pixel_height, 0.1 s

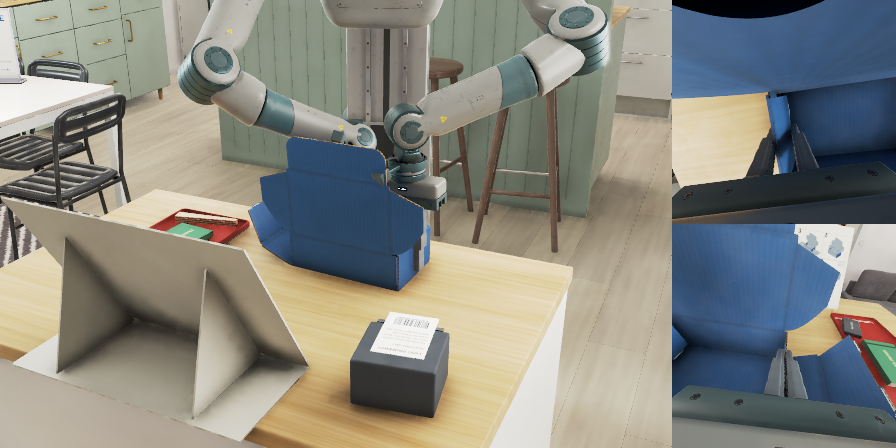R -77 627 1375, -43 48 -76, -87 0 49, 2. L 126 646 1300, 4 100 -2, -87 4 49, 26. Base. Camera 674, -1 40 92, 100 2 0

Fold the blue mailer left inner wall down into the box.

R300240040499500501498 L413261028499500497491 B500500500
